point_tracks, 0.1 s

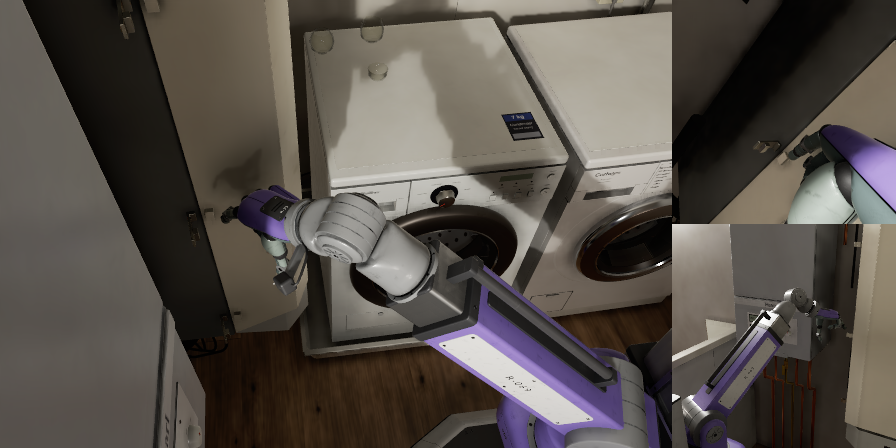R -123 28 844, -24 43 87, -74 -66 12, 65, tips 15 -10 122, 16 103 118, 7 36 87, -9 31 78, -19 32 71. Camera 1850, 0 -62 -78
0: (262.4, 204.3, 0.739)
1: (273.1, 260.8, 0.838)
2: (231.5, 223.0, 0.849)
3: (0.015, -0.010, 0.122)
4: (0.016, 0.103, 0.118)
5: (0.007, 0.036, 0.087)
6: (-0.009, 0.031, 0.078)
7: (-0.019, 0.032, 0.071)

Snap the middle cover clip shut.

0: (229.1, 211.3, 0.747)
1: (242.9, 267.0, 0.845)
2: (200.1, 231.0, 0.854)
5: (0.006, 0.036, 0.088)
6: (-0.009, 0.032, 0.079)
7: (-0.018, 0.032, 0.071)
